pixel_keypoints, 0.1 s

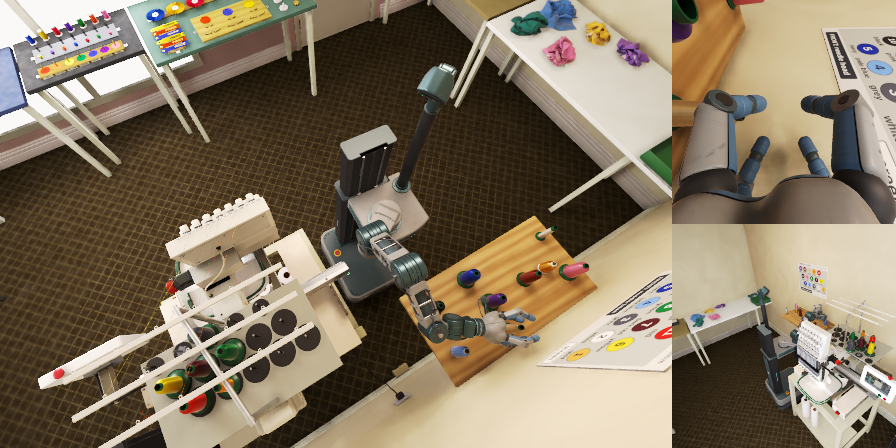R 656 360 1116, 100 4 4, 2 39 -92, 68, tips 0 -44 158, 43 0 157, 0 44 157, -43 0 158. Base. Camera 1338, 1 -38 -93

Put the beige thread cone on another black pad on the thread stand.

R656652508682638512699667504t500500500i500500500m500500500r500500500 B500500500
